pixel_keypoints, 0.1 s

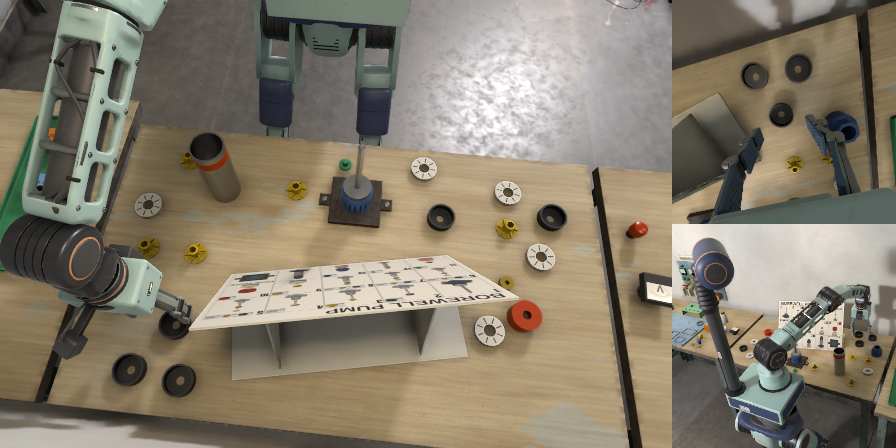R -284 138 695, -1 40 92, -99 -10 3, 75. Base. Camera 784, 1 -40 -92

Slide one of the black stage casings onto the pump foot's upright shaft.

R296606526352637522301629522 B500500500
